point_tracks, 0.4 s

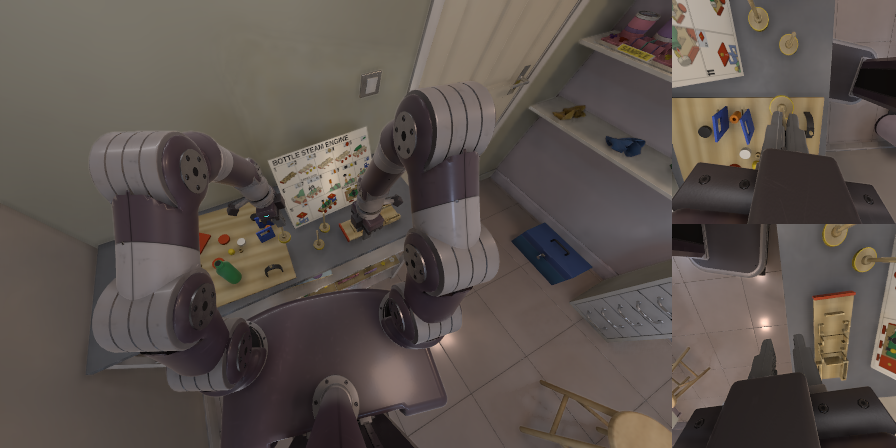R 90 25 727, 0 51 86, -49 -75 45, 24. L -179 -8 724, 17 50 85, 20 83 -52, 6. Base. Camera 837, 0 -52 -85
0: (367.0, 210.0, 0.624)
1: (366.4, 236.1, 0.717)
2: (359.1, 225.8, 0.737)
10: (263.0, 198.7, 0.622)
11: (279.8, 224.0, 0.717)
12: (279.3, 217.4, 0.731)
base: (0.000, 0.000, 0.000)

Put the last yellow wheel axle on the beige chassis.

0: (367.1, 210.0, 0.624)
1: (366.4, 236.1, 0.717)
2: (359.1, 225.8, 0.737)
10: (290.0, 216.2, 0.629)
11: (303.2, 240.0, 0.721)
12: (304.2, 234.6, 0.732)
